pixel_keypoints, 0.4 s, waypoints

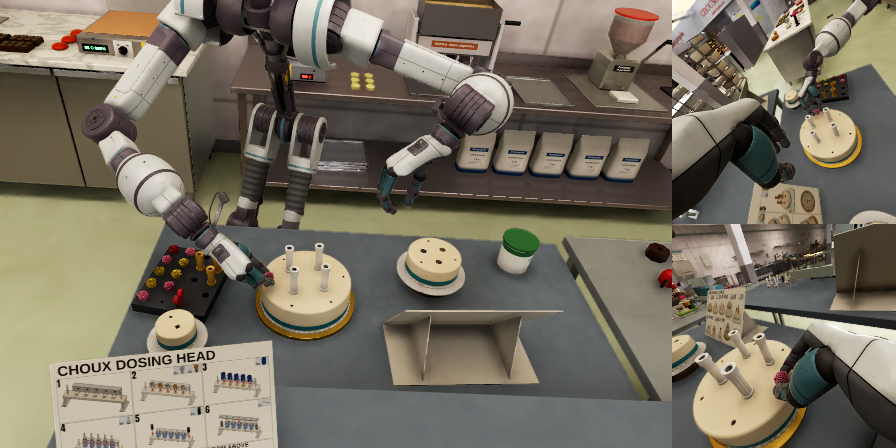R -184 136 1297, 57 45 69, 39 58 -71, 7, tips 23 40 153, 24 79 155, 9 56 78. L 146 -54 1149, -8 79 61, 91 -20 37, 28, tips 21 -34 153, 30 -82 155, 6 -82 155. Base. Camera 1021, 8 -79 -61

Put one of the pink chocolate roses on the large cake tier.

R397555507429578505431585509t499517495i502483495m500499501 L570397500570462499554467501t500501500i500500499m500500499 B500500500
